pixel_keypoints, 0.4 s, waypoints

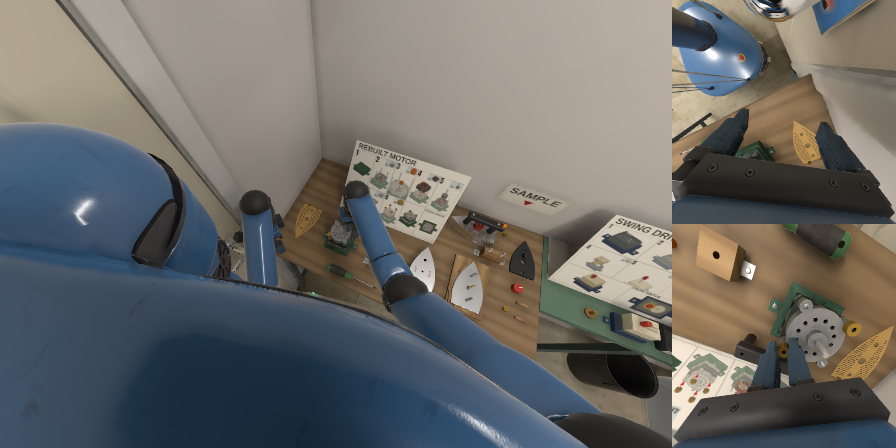R 59 10 895, 0 46 89, -98 16 -9, 16. L -208 49 813, 0 45 89, -47 -79 40, 94. Base. Camera 903, 0 -46 -89

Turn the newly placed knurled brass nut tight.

R517479501517501500511503502 L430496501 B500500500
